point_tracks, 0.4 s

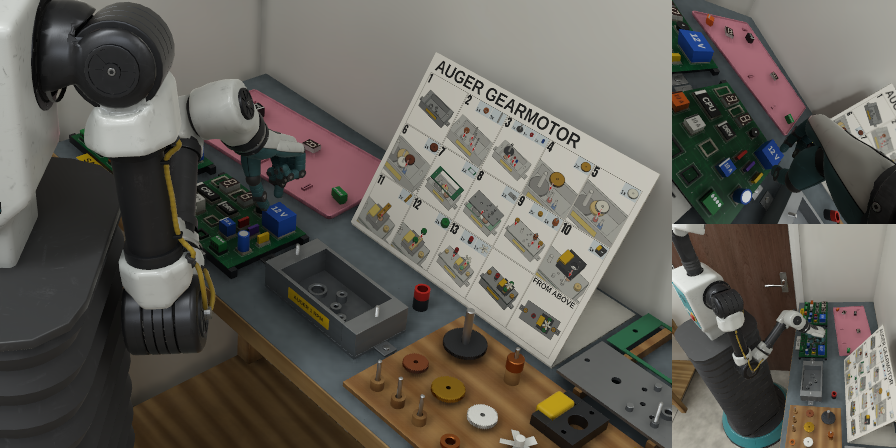R -98 -43 1690, 7 85 52, 50 -48 72, 11, tips 15 28 124, 15 66 125, 6 43 73, -10 40 66, -21 39 59. Base. Camera 1039, 6 -81 -58
0: (261.6, 123.5, 1.628)
1: (264.6, 199.6, 1.679)
2: (275.8, 190.0, 1.701)
3: (0.015, 0.028, 0.124)
4: (0.015, 0.066, 0.125)
5: (0.006, 0.043, 0.073)
6: (-0.010, 0.040, 0.066)
7: (-0.021, 0.039, 0.059)
base: (0.000, 0.000, 0.000)

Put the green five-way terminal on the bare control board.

0: (297.6, 96.2, 1.718)
1: (306.3, 173.2, 1.747)
2: (321.1, 166.8, 1.765)
4: (0.015, 0.065, 0.125)
5: (0.006, 0.043, 0.074)
